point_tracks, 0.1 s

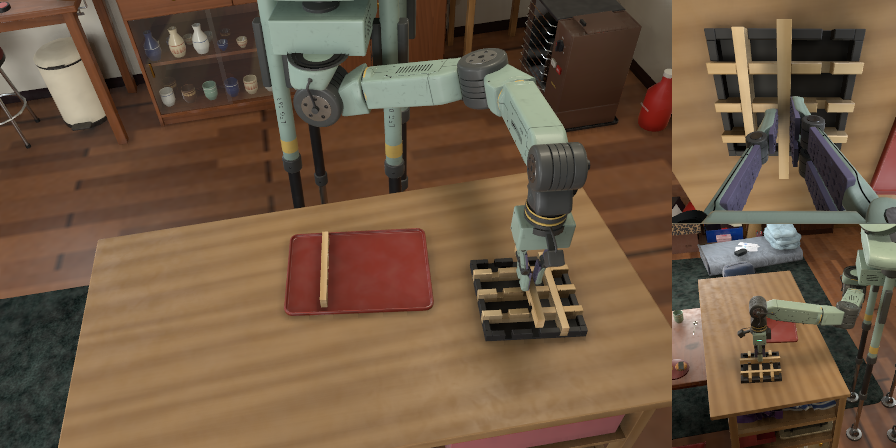R 336 87 1038, 8 69 72, -100 6 6, 11. Base. Camera 906, -8 -69 -72
0: (540.7, 225.9, 0.952)
1: (538.6, 273.0, 1.038)
2: (520.3, 274.0, 1.039)
base: (0.000, 0.000, 0.000)

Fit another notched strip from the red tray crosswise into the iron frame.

0: (539.8, 227.4, 0.956)
1: (534.5, 274.4, 1.042)
2: (522.8, 275.1, 1.043)
